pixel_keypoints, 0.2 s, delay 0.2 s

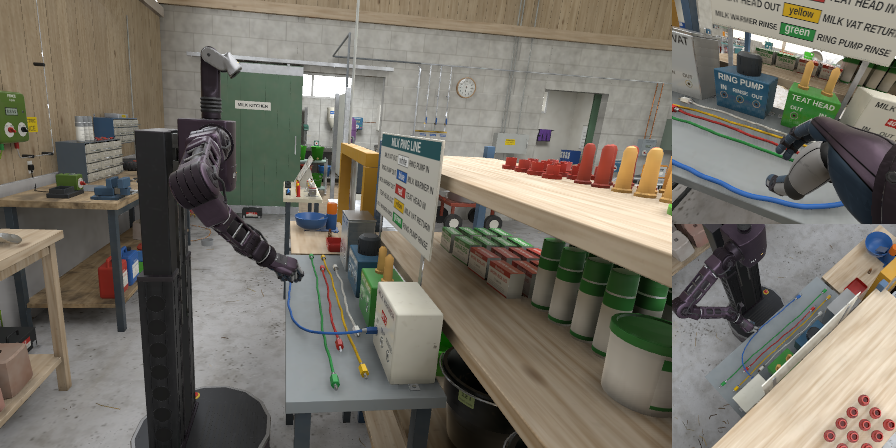R -143 166 1227, 3 73 68, 100 -5 1, 27, tips 13 19 104, 20 59 105, 5 59 105, -8 34 55, -18 33 50. Base. Camera 1431, 6 -97 -24

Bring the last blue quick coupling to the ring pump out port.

R448539500443580500461578500t500500500i500501500m500499500r500500500l500500500 B497611501
